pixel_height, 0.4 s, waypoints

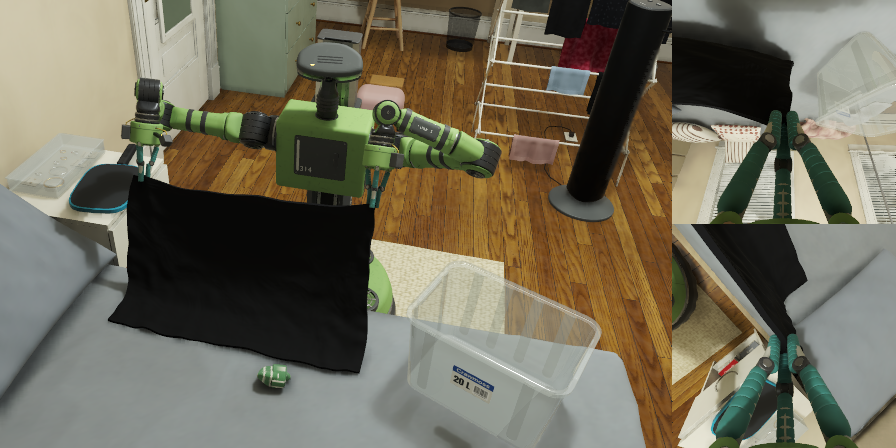R -466 900 1421, -8 91 -41, -17 -42 -89, 10. L 148 871 1307, -9 87 -49, 93 25 27, 8. Camera 1222, 4 58 81, 100 -6 0

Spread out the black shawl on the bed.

R142176322500500500495 L372202351500500500497
